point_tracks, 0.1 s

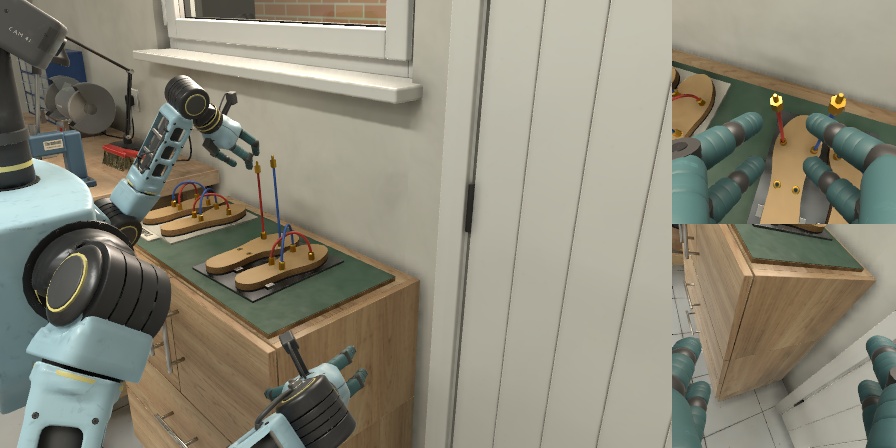R -29 234 840, -3 12 99, 89 -45 8, 112, tips 19 -66 131, 19 66 131, -19 66 131, -19 -66 131. L -209 -152 1295, 36 42 83, 87 18 -46, 29, tips 18 23 132, 19 -23 131, -19 -22 131, -19 23 131. Base. Camera 599, -1 -93 -37
0: (315.2, 398.3, 0.721)
1: (274.8, 404.6, 0.834)
2: (355.2, 362.0, 0.845)
3: (0.019, -0.066, 0.131)
4: (0.019, 0.066, 0.131)
5: (-0.019, 0.066, 0.131)
6: (-0.019, -0.066, 0.131)
10: (213.9, 125.6, 1.195)
11: (251.0, 157.0, 1.284)
12: (233.7, 154.3, 1.306)
13: (0.018, 0.023, 0.132)
14: (0.019, -0.023, 0.131)
15: (-0.019, -0.022, 0.131)
16: (-0.019, 0.023, 0.131)
base: (0.000, 0.000, 0.000)

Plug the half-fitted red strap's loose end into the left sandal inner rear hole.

0: (315.3, 398.3, 0.721)
1: (274.8, 404.6, 0.834)
2: (355.2, 362.0, 0.846)
10: (218.0, 131.1, 1.223)
11: (255.0, 161.4, 1.309)
12: (238.0, 159.5, 1.333)
15: (-0.019, -0.023, 0.131)
